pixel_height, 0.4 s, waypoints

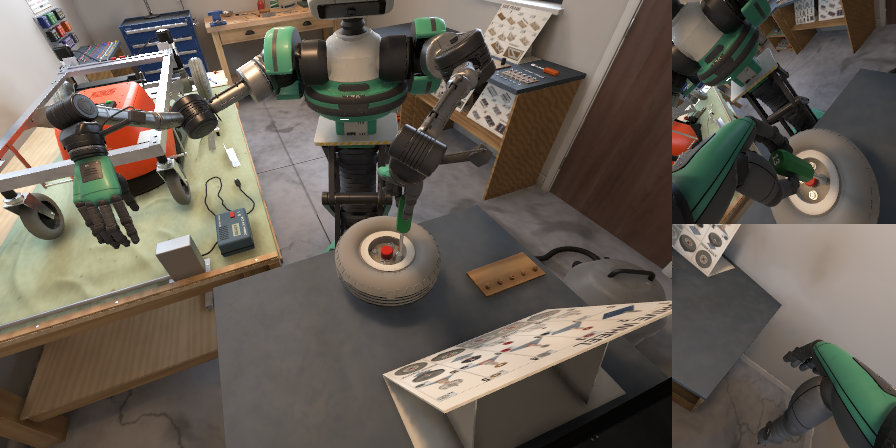R -449 409 471, 0 100 0, 39 0 -92, 95, tips 15 -8 124, 21 102 126, 4 102 125, -12 103 122, -27 100 104. L 112 433 498, -1 100 0, 0 0 -100, 27, tips 16 -25 124, 24 -67 126, 7 -65 125, -10 -43 56, -22 -42 51. Base. Camera 690, -5 69 73, 100 7 0

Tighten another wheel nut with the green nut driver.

R131220281500500500501t500499500i500501499m500500500l500501499 L403206257500441500511t500506500i500493500m500492500r500500503l501501501 B500500500
